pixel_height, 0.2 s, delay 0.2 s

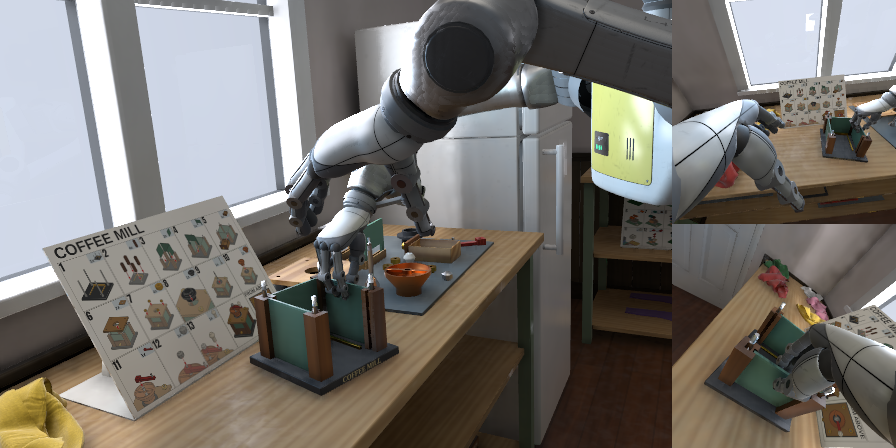R -13 361 1032, -4 100 -6, -70 -7 -71, 5, tips 17 40 134, 27 61 136, 7 61 136, -11 47 60. L 22 132 603, 8 86 51, 94 10 -32, 104, tips 9 10 133, 25 -112 135, 6 -113 135, -11 -113 131. Base. Camera 473, -2 23 97, 100 8 0

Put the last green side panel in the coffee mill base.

R344288113500500500520t498490499i499510499m500510500r500498506 L367213342 B500500500
